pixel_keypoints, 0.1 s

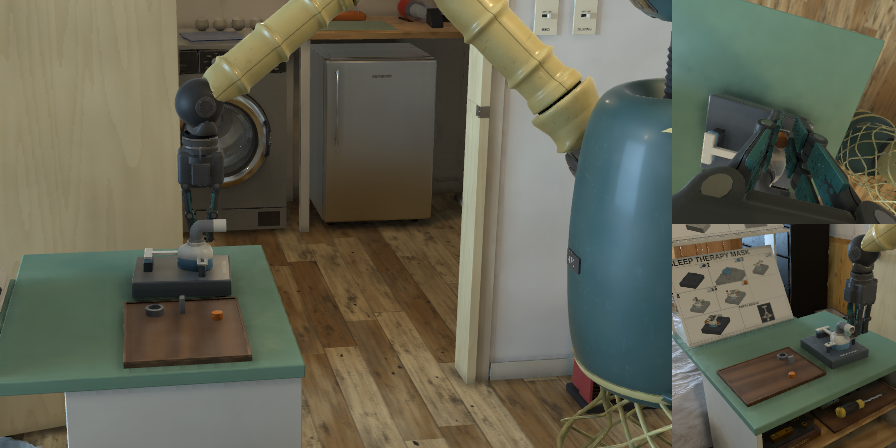R -243 8 2031, -2 96 29, 99 -2 12, 17. Camera 683, 1 -96 -29

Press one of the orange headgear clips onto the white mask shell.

R366419502361514502372513501
